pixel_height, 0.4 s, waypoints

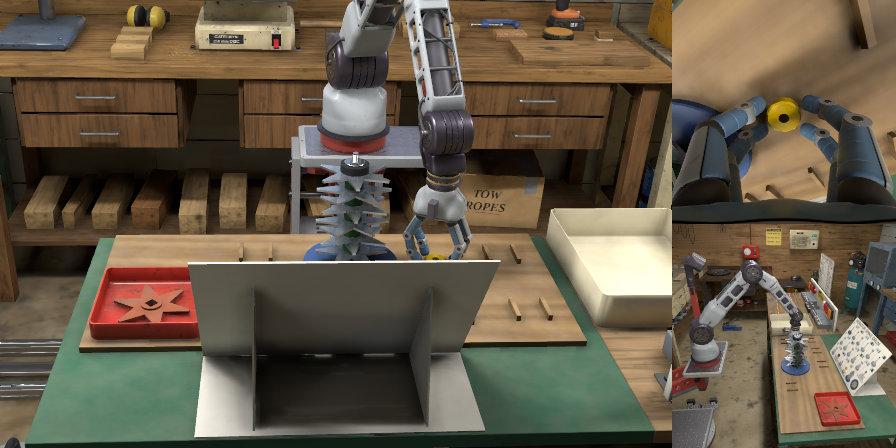R 215 805 1410, 1 100 0, 90 -1 -44, 39, tips 18 -28 147, 18 27 146, -18 27 146, -18 -28 146. Base. Camera 844, 1 47 89, 100 -3 0

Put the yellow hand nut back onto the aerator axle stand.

R434260030500501500501t500499500i500501499m500500500r500500500
